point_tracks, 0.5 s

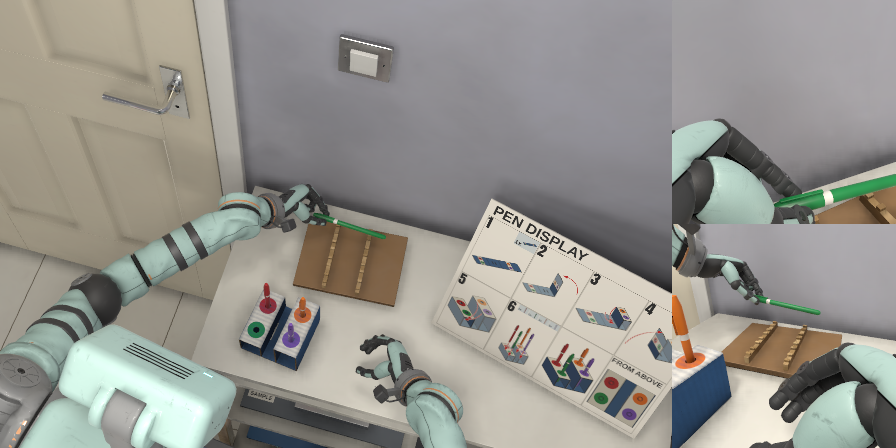R 50 239 1669, -71 15 69, 26 -86 45, 27, tips 12 19 105, 18 59 105, 3 59 105. L -24 -16 1804, 64 48 61, -26 87 -41, 1, tips 13 -28 104, 13 -47 106, 5 -37 56. Base. Camera 1678, 3 -46 -89
0: (415.2, 354.2, 1.586)
1: (360.1, 370.4, 1.659)
2: (366.5, 345.8, 1.680)
3: (0.012, 0.019, 0.105)
4: (0.018, 0.059, 0.105)
5: (0.003, 0.059, 0.105)
10: (280.1, 183.5, 1.731)
11: (320.8, 219.6, 1.799)
12: (323.7, 210.1, 1.808)
13: (0.013, -0.028, 0.104)
14: (0.013, -0.047, 0.106)
15: (0.005, -0.037, 0.056)
base: (0.000, 0.000, 0.000)

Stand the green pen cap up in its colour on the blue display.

0: (414.8, 354.3, 1.586)
1: (359.7, 370.4, 1.658)
2: (366.2, 345.8, 1.680)
3: (0.013, 0.019, 0.105)
4: (0.018, 0.059, 0.106)
10: (239.8, 186.6, 1.594)
11: (273.2, 222.7, 1.685)
12: (280.2, 213.8, 1.686)
13: (0.014, -0.034, 0.103)
14: (0.014, -0.040, 0.104)
15: (0.005, -0.037, 0.057)
